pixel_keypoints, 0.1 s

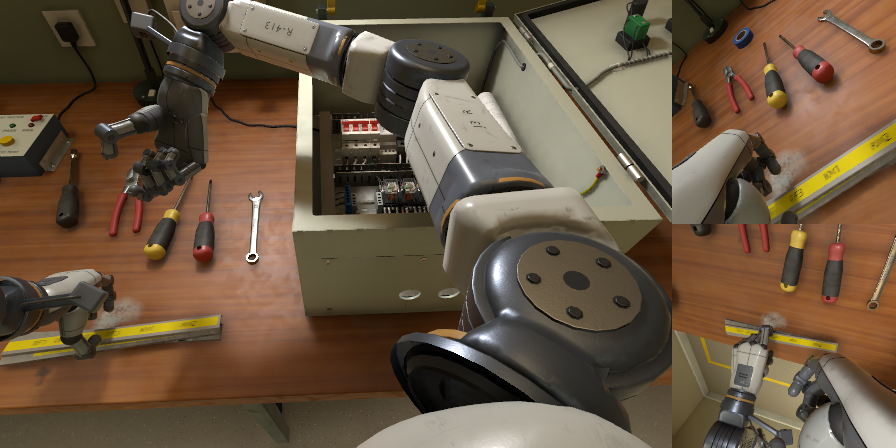R -252 -51 416, -48 69 -53, 1 62 79, 28, tips 16 17 107, 16 77 108, 6 44 74, -10 40 66, -21 39 60. L -333 149 526, 3 74 67, 14 66 -74, 24, tips 16 -19 107, 16 -74 108, 6 -43 74, -10 -40 66, -22 -39 60. Camera 1281, 0 -62 -79

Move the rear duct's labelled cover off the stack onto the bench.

R354347500271410505290451496t500500500i500500500m500500500r500500500l500500499 L232580524269677521278642515t500499500i500502500m500500499r500500500l501500499
